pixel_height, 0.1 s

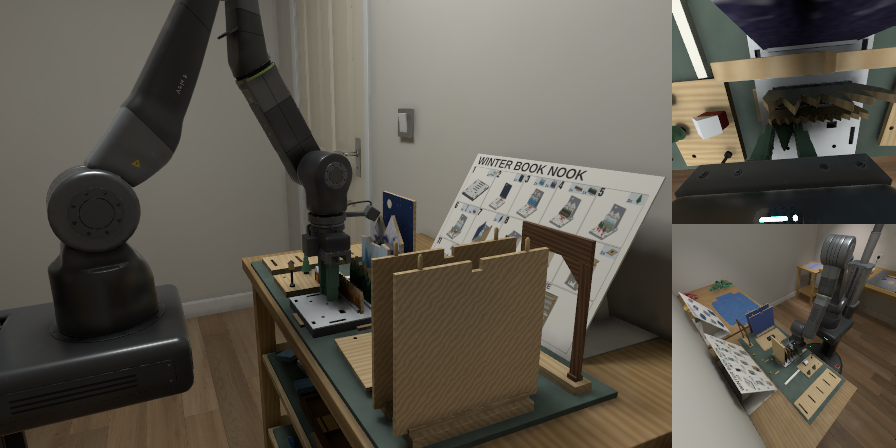R -23 337 822, -1 100 0, 37 1 -93, 27. Base. Camera 377, -1 24 97, 100 3 0

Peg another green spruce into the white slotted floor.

R328289042500500500509 B500500500
